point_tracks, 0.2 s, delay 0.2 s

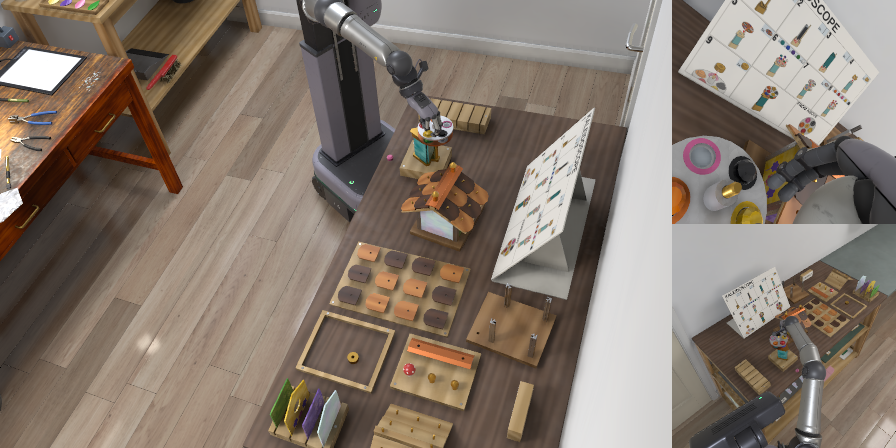R 260 -265 1907, 13 63 77, 61 56 -56, 28, tips 12 19 104, 20 60 106, 5 60 105, -8 34 51. Base. Camera 1527, -13 -63 -77
0: (427.5, 93.8, 1.815)
1: (422.9, 123.0, 1.921)
2: (434.8, 131.4, 1.894)
3: (0.012, 0.019, 0.104)
4: (0.020, 0.060, 0.106)
5: (0.005, 0.060, 0.105)
6: (-0.008, 0.034, 0.051)
base: (0.000, 0.000, 0.000)

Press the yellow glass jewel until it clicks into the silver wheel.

0: (430.4, 96.1, 1.810)
1: (425.6, 125.4, 1.916)
2: (437.6, 133.8, 1.889)
3: (0.013, 0.019, 0.105)
6: (-0.008, 0.034, 0.055)
